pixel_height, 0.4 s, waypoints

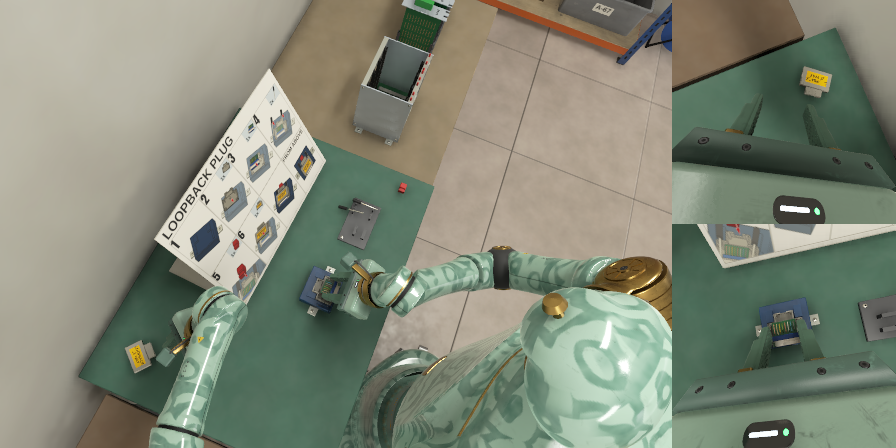R 82 1006 256, -54 81 23, 37 -1 93, 36. L -227 1007 103, -49 82 -29, -51 -1 86, 57. Base. Camera 1075, 8 93 37, 100 -9 0

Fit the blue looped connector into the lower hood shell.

R331286068500500499490 L138354049501503501499 B500500500
